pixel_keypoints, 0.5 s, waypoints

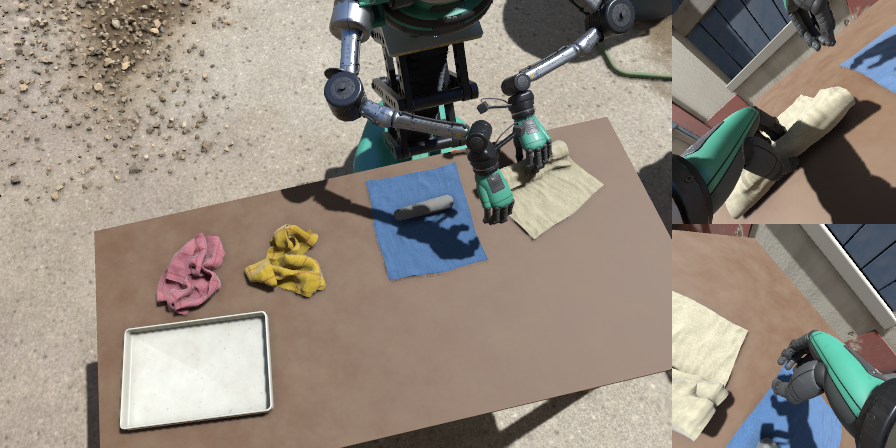R 395 -40 1367, 7 41 91, 45 80 -40, 24, tips 15 27 124, 21 66 125, 4 66 125, -13 67 122, -27 69 109. L 517 -156 1489, 18 70 69, -25 -64 72, 25, tips 18 -24 125, 21 -64 126, 4 -63 125, -13 -59 122, -28 -58 109. Base. Camera 2154, -7 -42 -91

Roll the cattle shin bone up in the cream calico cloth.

R666441500650463501662487499t500499500i500501500m500501500r500500500l499499500 L685347519683404503687411507t499472491i500515495m500507497r501504498l500499500 B500500500
